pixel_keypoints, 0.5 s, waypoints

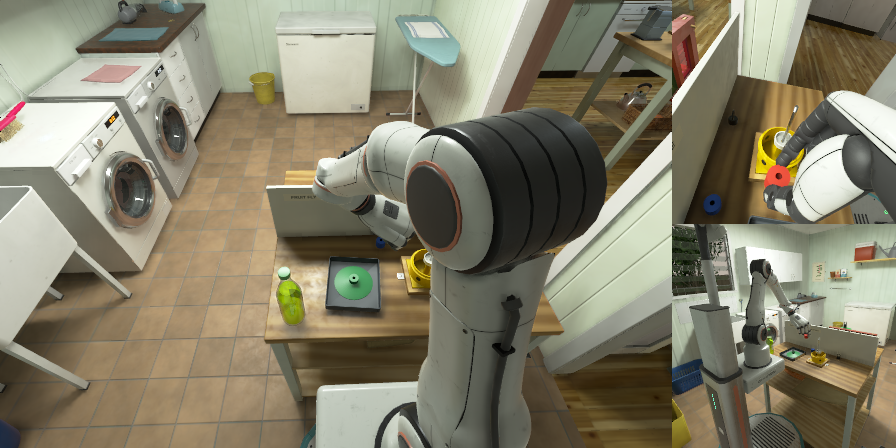R 154 17 831, 8 38 92, 97 20 -16, 13, tips 21 40 177, 22 87 178, 9 63 93, -14 60 83, -31 58 75. Base. Camera 827, 0 -67 -74

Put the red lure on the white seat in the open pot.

R607467432593497440601500441t501508498i501493498m500500500r500500500l501500500
